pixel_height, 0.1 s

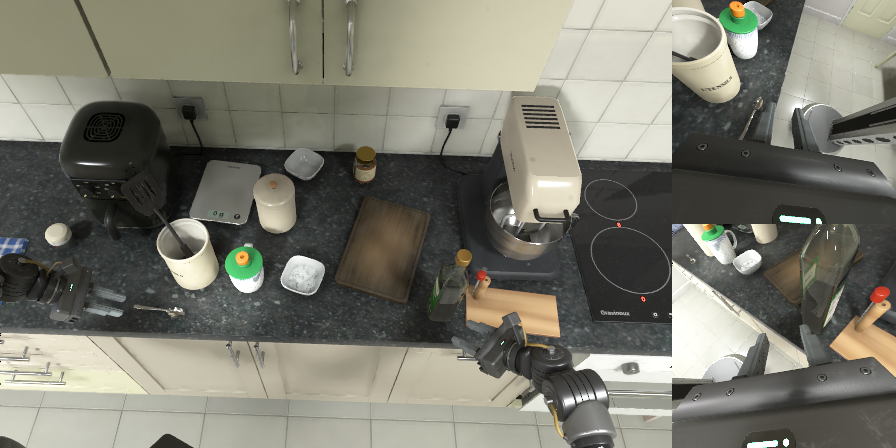R 300 1060 411, -56 60 57, 71 -1 71, 44. L -463 1036 463, 74 67 3, 4 0 -100, 24. Base. Camera 1223, 1 84 55, 100 -2 0

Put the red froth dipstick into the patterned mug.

R478318162499500500500 L117304186 B500500500
